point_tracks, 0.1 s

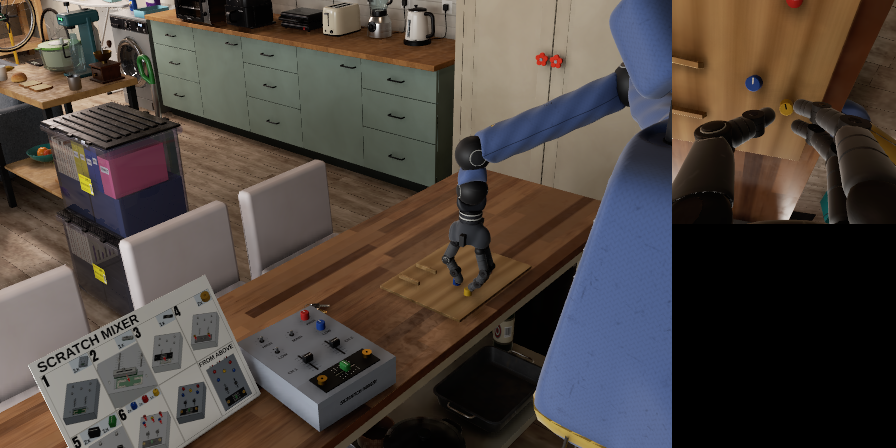R 354 149 1968, 3 89 45, 83 23 -51, 22, tips 0 -23 176, 15 22 178, -15 21 178. Base. Camera 1087, -5 -89 -45
0: (468.3, 238.8, 1.915)
1: (458.9, 276.0, 1.979)
2: (473.2, 280.2, 1.957)
3: (0.000, -0.023, 0.176)
4: (0.015, 0.022, 0.178)
5: (-0.015, 0.021, 0.178)
base: (0.000, 0.000, 0.000)

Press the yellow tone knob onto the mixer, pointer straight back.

0: (468.1, 241.1, 1.919)
1: (458.8, 278.2, 1.984)
2: (473.0, 282.3, 1.962)
5: (-0.015, 0.022, 0.178)
